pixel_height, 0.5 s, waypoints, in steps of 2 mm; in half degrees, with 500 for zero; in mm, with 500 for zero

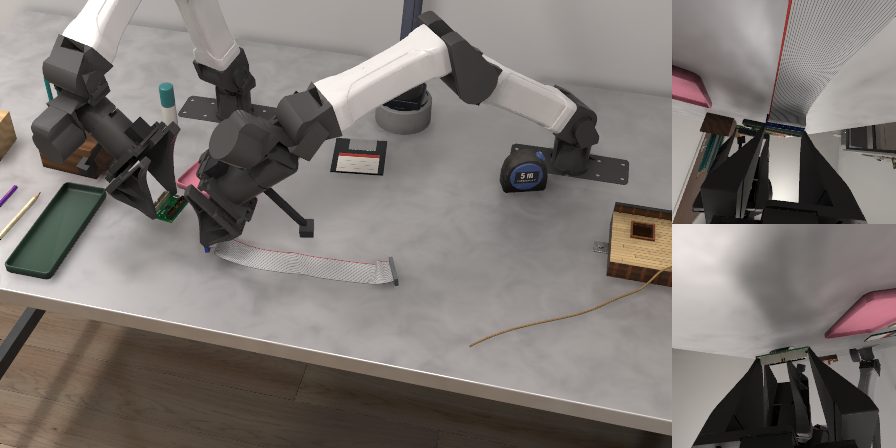R -275 957 1128, 69 66 -29, 38 2 92, 59. L -189 960 1063, -75 65 14, -17 2 -99, 47. Camera 1808, 0 67 75, 100 0 0

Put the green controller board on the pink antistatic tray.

R194157430501509500495 L197225417496479492496
